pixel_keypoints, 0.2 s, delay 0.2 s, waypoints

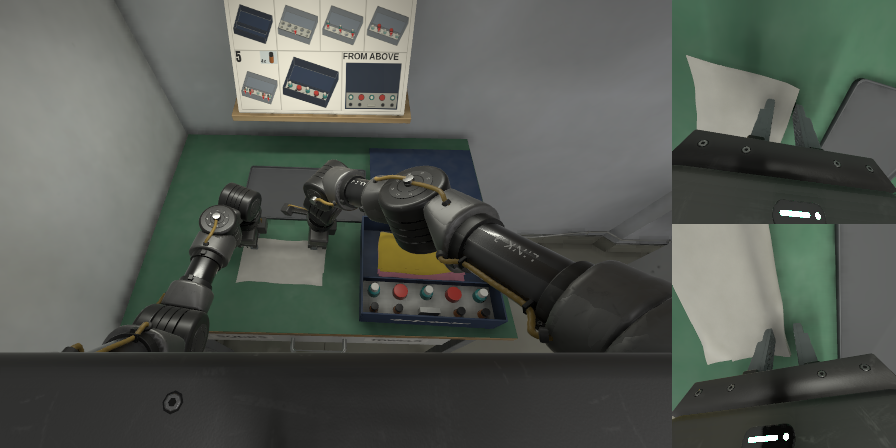R -61 47 894, -17 45 88, 1 -89 45, 27. L -230 46 895, -7 46 89, 1 -89 46, 27. Base. Head 0 60. Camera 818, 0 -50 -87

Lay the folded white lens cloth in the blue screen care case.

R483492498477534496478507501 L410490496420506499417533495 B500500500 E501500
